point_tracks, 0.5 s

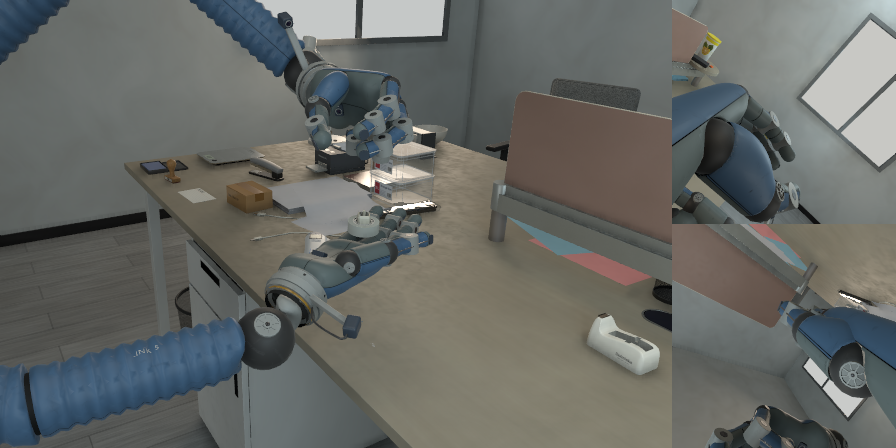R 68 -75 936, 29 -95 9, 42 21 88, 46, tips 92 165 119, 46 229 155, 8 245 162, -31 231 155. L 11 -120 826, -25 61 -75, -96 -4 28, 33, tips 27 -47 197, 41 -105 199, 11 -106 198, -18 -65 105. Camera 625, 2 -93 -37
0: (356.6, 248.3, 0.925)
1: (371.0, 168.7, 0.907)
2: (386.0, 180.7, 0.964)
3: (0.092, 0.165, 0.119)
4: (0.046, 0.229, 0.155)
5: (0.008, 0.245, 0.162)
6: (-0.031, 0.231, 0.155)
10: (361.3, 97.1, 0.917)
11: (324.4, 136.2, 0.834)
12: (361.4, 136.3, 0.819)
13: (0.027, -0.047, 0.197)
14: (0.041, -0.105, 0.199)
15: (0.011, -0.106, 0.198)
16: (-0.018, -0.065, 0.105)

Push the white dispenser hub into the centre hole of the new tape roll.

0: (356.5, 248.2, 0.925)
1: (371.0, 168.6, 0.907)
2: (386.0, 180.6, 0.964)
10: (362.1, 100.5, 0.921)
11: (325.5, 165.0, 0.881)
12: (363.7, 165.3, 0.857)
13: (0.026, -0.042, 0.198)
14: (0.042, -0.107, 0.199)
15: (0.011, -0.108, 0.199)
16: (-0.018, -0.064, 0.107)
